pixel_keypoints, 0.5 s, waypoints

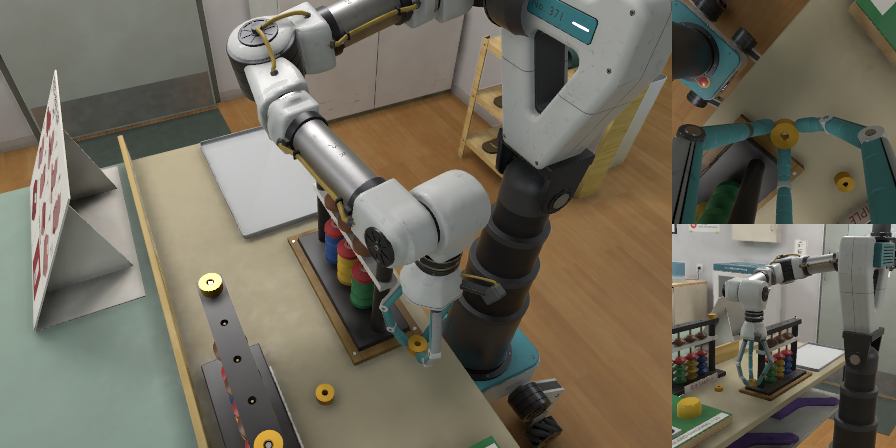R 127 187 783, 0 70 71, -79 44 -43, 24, tips 0 -18 199, 17 10 199, -15 9 199. Base. Camera 765, 0 -70 -71

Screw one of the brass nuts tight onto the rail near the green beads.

R593537405586607417579630416t500514496i483490494m518490493 B500500500
